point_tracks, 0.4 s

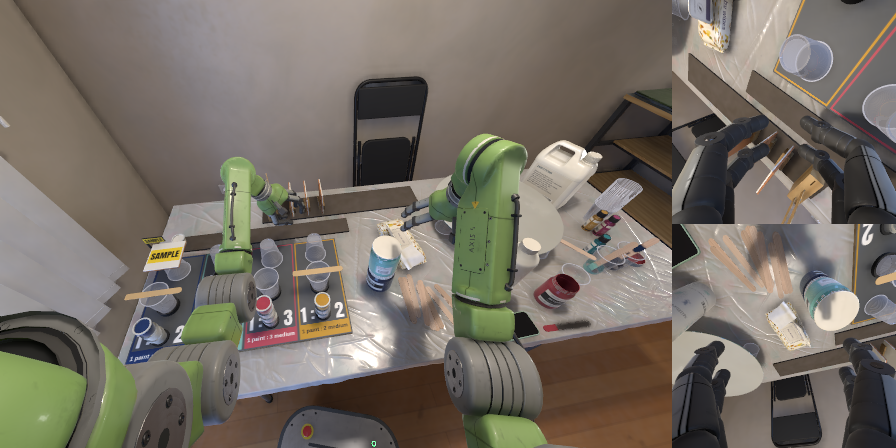R 242 1 627, 3 36 93, -99 -12 8, 126, tips 18 -74 147, 18 74 147, -18 74 147, -18 -74 147. L -145 -36 855, 40 36 84, -70 72 3, 34, tips 18 25 146, 18 -25 147, -18 -25 147, -18 25 147. Base. Camera 776, 0 -66 -75
0: (454.0, 201.6, 0.515)
1: (465.2, 226.7, 0.621)
2: (404.1, 219.8, 0.632)
3: (0.018, -0.074, 0.147)
4: (0.018, 0.074, 0.147)
5: (-0.018, 0.074, 0.147)
6: (-0.018, -0.074, 0.147)
10: (269.2, 196.1, 0.754)
11: (285.9, 218.0, 0.856)
12: (297.1, 206.4, 0.855)
13: (0.018, 0.025, 0.146)
14: (0.018, -0.025, 0.147)
15: (-0.018, -0.025, 0.147)
16: (-0.018, 0.025, 0.147)
base: (0.000, 0.000, 0.000)

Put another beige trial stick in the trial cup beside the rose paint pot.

0: (454.3, 201.8, 0.514)
1: (465.4, 226.9, 0.620)
2: (404.2, 219.9, 0.632)
10: (269.2, 196.1, 0.753)
11: (285.9, 218.0, 0.855)
12: (297.1, 206.4, 0.854)
13: (0.018, 0.025, 0.147)
base: (0.043, -0.044, 0.097)
